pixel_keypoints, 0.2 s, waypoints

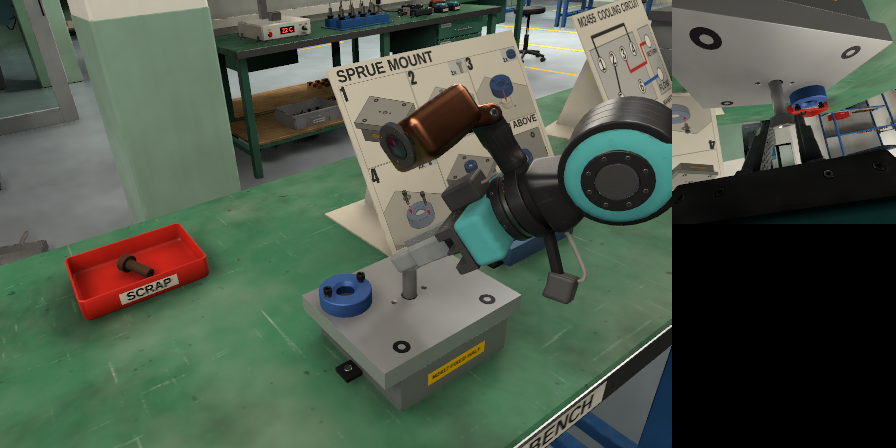R 82 30 545, -65 36 67, -51 45 -73, 27. Camera 422, -7 -87 -48

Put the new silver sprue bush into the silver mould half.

R668487506577542487570555524
